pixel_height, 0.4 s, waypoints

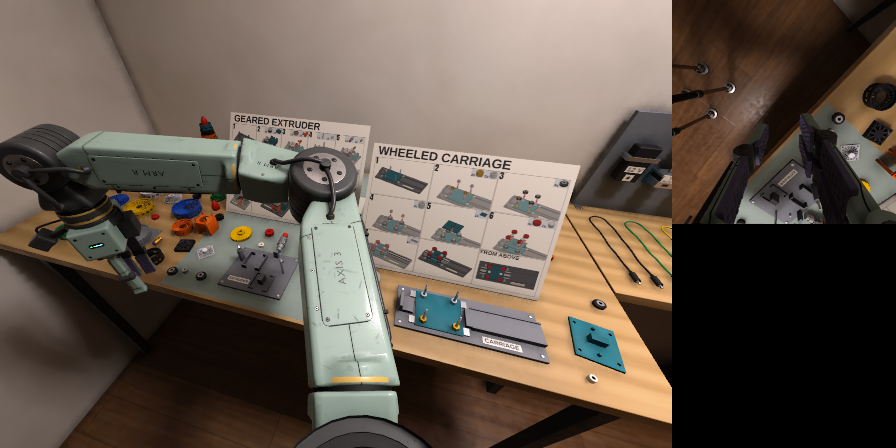R -379 403 314, 0 100 -1, -42 1 91, 36. Base. Camera 521, 0 65 76, 100 0 0

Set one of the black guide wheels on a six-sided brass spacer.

R156250089501475500500 B500500500
